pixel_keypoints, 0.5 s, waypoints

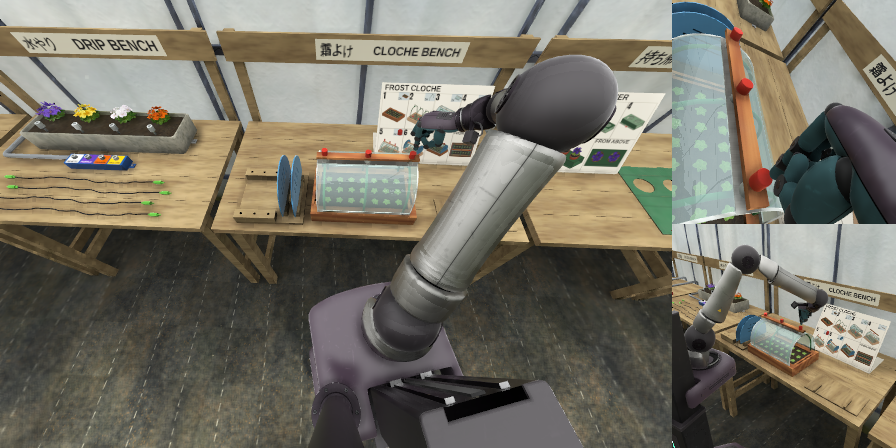R 248 -236 745, -18 40 90, -82 -56 9, 0, tips 22 44 81, 18 48 125, 6 44 74, -10 40 67, -22 38 60. Base. Camera 787, 0 -51 -86

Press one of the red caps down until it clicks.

R599348530t500500500i500500500m500500500r500500500l500501501 B500500500
